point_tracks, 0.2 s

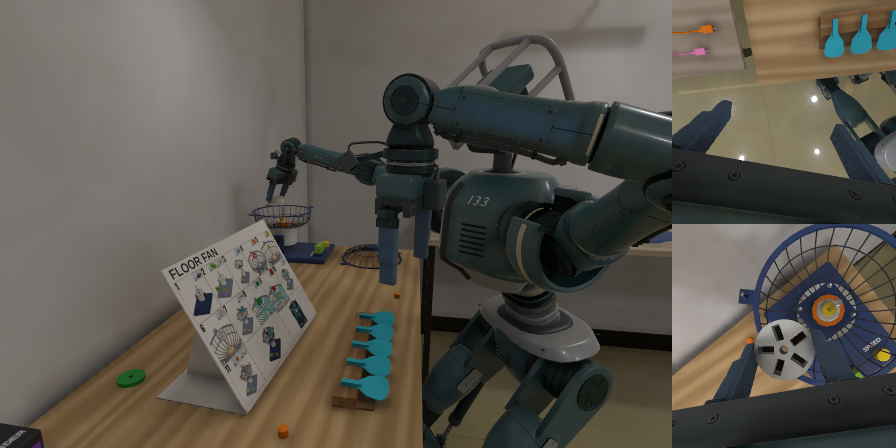R -229 -102 1530, -33 83 46, 60 -19 78, 58. L 96 51 550, 0 97 24, 51 -20 83, 110. Base. Camera 507, 0 -97 -23
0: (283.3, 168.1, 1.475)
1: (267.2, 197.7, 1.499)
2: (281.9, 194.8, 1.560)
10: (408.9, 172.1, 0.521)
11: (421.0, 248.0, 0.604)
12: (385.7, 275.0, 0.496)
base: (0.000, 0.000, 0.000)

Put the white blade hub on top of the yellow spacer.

0: (283.4, 168.2, 1.476)
1: (268.2, 197.6, 1.504)
2: (281.0, 195.1, 1.557)
10: (408.9, 171.8, 0.522)
11: (421.0, 247.7, 0.605)
12: (385.8, 274.6, 0.496)
base: (-0.005, -0.012, 0.000)
